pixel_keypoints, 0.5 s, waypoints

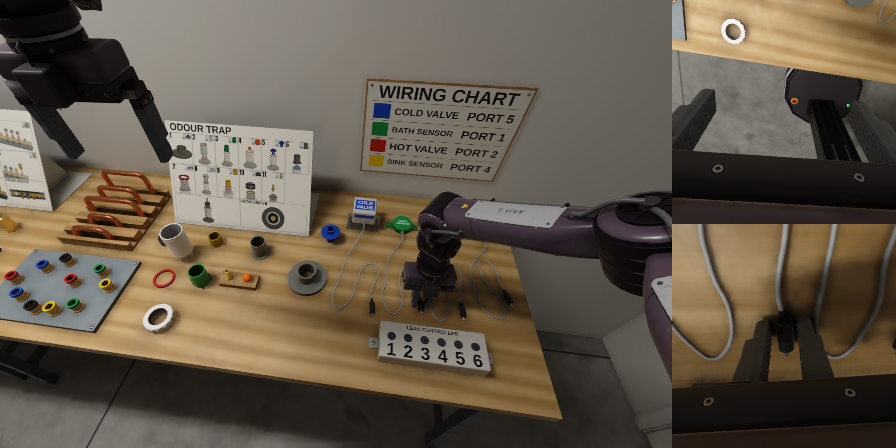R 210 193 765, -1 76 65, 100 4 -4, 21. L -278 -96 393, 0 67 74, 100 5 -4, 110. Base. Camera 716, 0 -67 -75

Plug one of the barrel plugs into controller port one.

R593567502579615501588615502 L218232499 B500500500
